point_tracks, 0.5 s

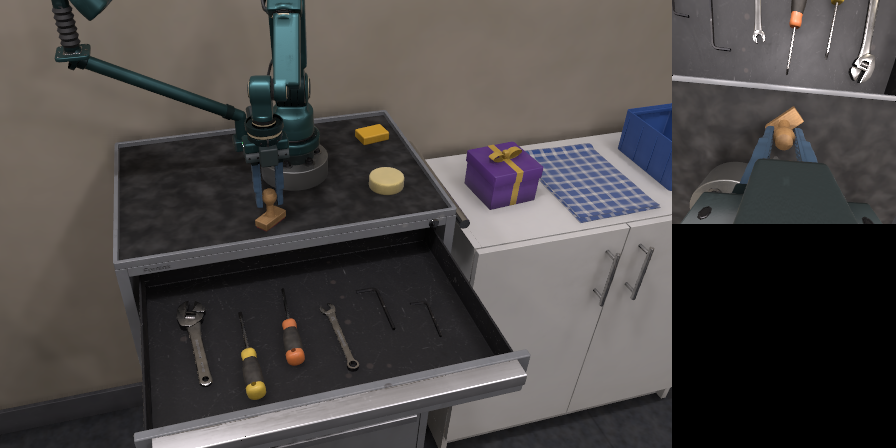R -130 -49 1263, 0 80 60, -97 15 -21, 28. Camera 882, 0 -80 -60
0: (264.7, 144.7, 1.191)
1: (280.6, 196.4, 1.268)
2: (256.3, 200.0, 1.258)

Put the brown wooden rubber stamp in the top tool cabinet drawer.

0: (280.7, 128.8, 1.137)
1: (288.7, 184.5, 1.212)
2: (278.7, 186.7, 1.206)
